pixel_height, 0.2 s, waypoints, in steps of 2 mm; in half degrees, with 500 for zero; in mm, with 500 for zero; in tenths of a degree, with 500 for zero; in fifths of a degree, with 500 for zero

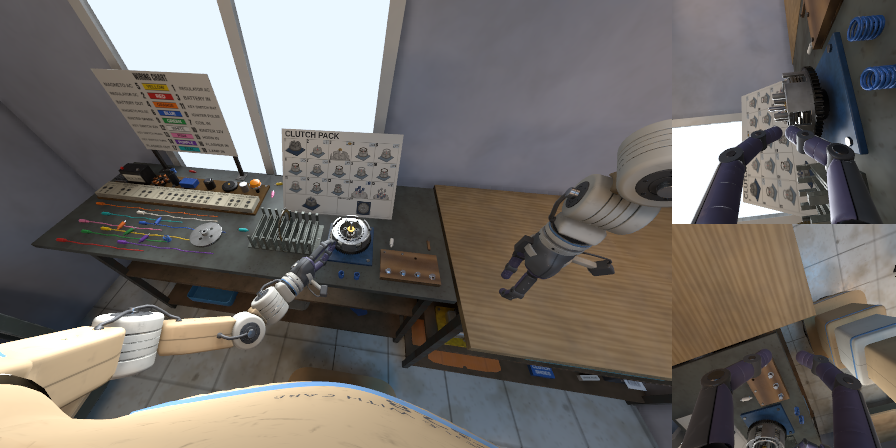R 367 449 219, 0 100 0, -51 0 -86, 27, tips 0 -22 146, 0 22 146. L -14 551 387, 62 6 78, -7 100 -2, 2, tips 0 10 145, 0 -9 146. Base. Head 8 49. Camera 1441, 0 76 65, 100 0 0

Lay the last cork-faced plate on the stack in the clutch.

R505281496500500500501t500501500i500500500 L320243451496510533504t500502501i500498500 B500500500 E499500
